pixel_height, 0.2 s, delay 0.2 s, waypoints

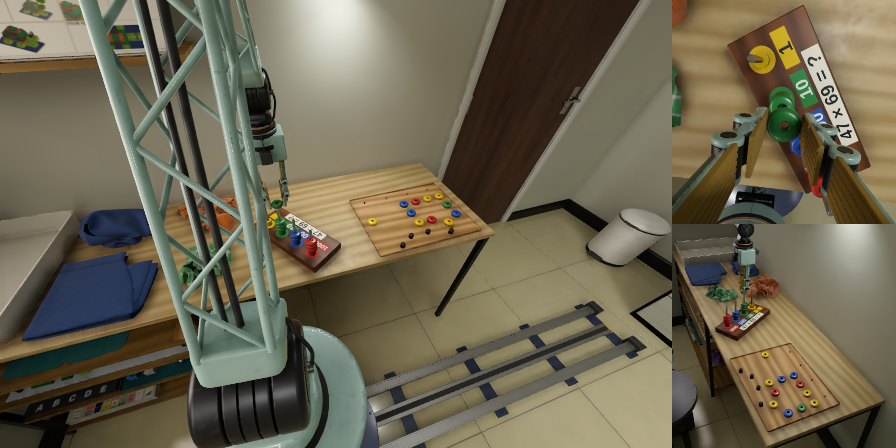R -206 528 667, 1 100 0, 96 -1 29, 39. Base. Head -108 44. Camera 727, 0 69 72, 100 0 0

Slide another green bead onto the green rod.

R274199197500500502490 B500500500 E501500
